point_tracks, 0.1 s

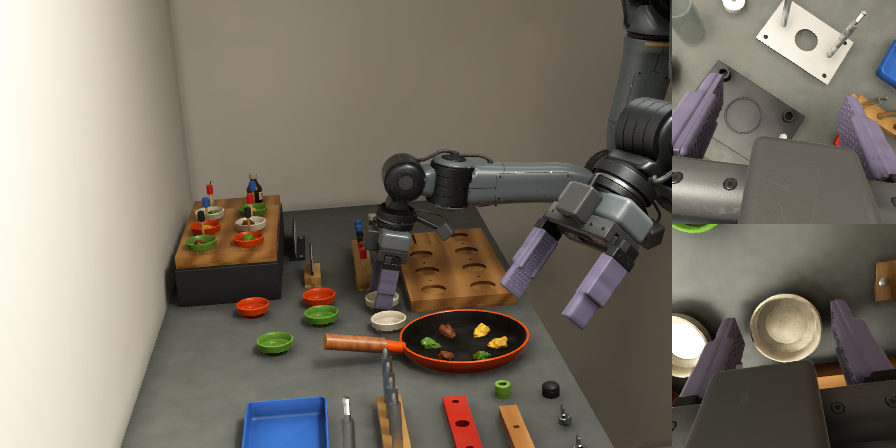R 77 119 1747, -17 94 29, -7 -30 95, 73. L 216 75 1048, -58 81 -7, -44 -24 86, 94. Base. Camera 673, -7 -95 -30
0: (392.9, 226.4, 1.713)
1: (383.1, 302.3, 1.703)
2: (377.2, 282.5, 1.791)
10: (609.9, 201.6, 1.056)
11: (511.8, 279.9, 1.097)
12: (580.8, 313.3, 0.998)
base: (0.000, 0.000, 0.000)

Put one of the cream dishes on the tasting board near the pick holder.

0: (392.7, 227.0, 1.713)
1: (382.0, 300.6, 1.713)
2: (377.5, 285.2, 1.782)
10: (609.6, 201.6, 1.056)
11: (511.5, 279.9, 1.097)
12: (580.4, 313.3, 0.998)
